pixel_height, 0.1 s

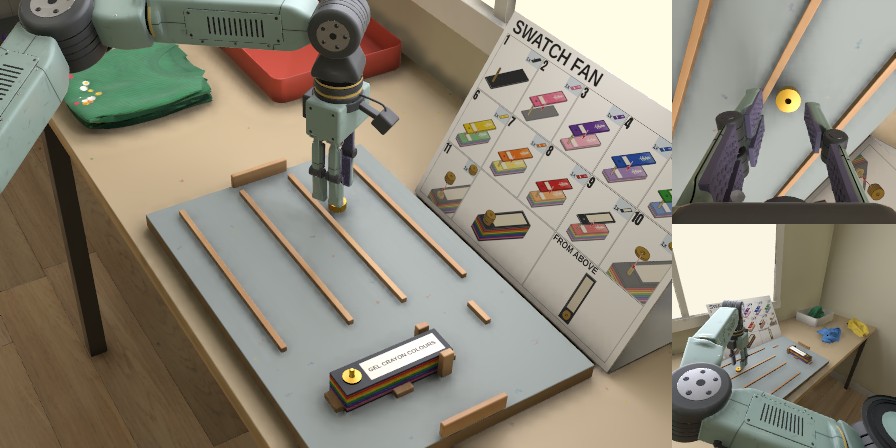R 11 829 1113, 0 100 -1, 51 1 86, 38. Base. Camera 903, 1 63 78, 100 -1 0

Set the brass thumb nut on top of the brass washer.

R336185065501498500500 B500500500
